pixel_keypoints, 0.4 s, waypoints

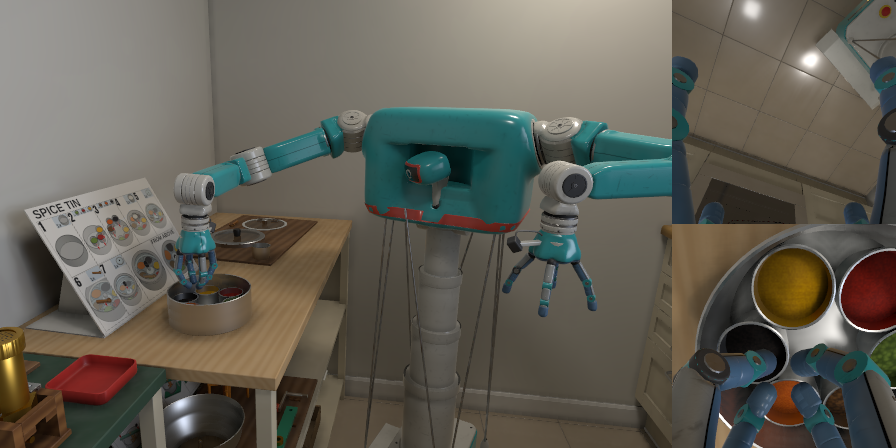R -319 132 1076, -6 97 25, 60 23 -77, 19, tips 0 -16 123, 15 0 122, 0 16 123, -16 0 123. L 392 133 874, -2 97 26, -87 -14 47, 126, tips 0 73 123, 73 0 123, 0 -73 123, -73 0 123. Base. Camera 492, 2 -97 -26

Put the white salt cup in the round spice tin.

R374480550368545565383560534t500475500i525500500m500525500r475500500 L718513500668594500753619500 B500500500
